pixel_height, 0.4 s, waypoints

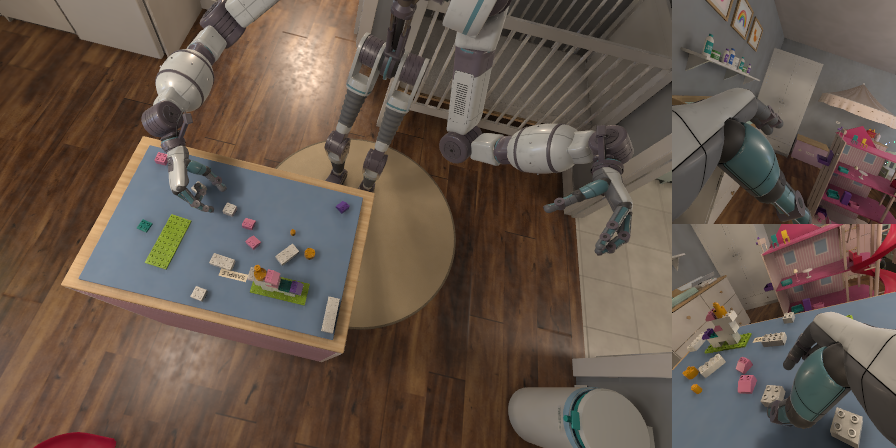R -259 950 476, 72 64 -25, -33 0 -94, 34, tips 21 21 153, 22 95 155, 8 54 93. L 647 699 323, -73 43 -53, -36 41 84, 119, tips 21 13 152, 30 -130 154, 6 -130 154. Base. Camera 1022, 10 91 39, 99 -11 0

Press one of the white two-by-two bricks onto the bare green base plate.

R215198065500500500495t500505500i500496500m500500501 L575224322500500500500 B500500500
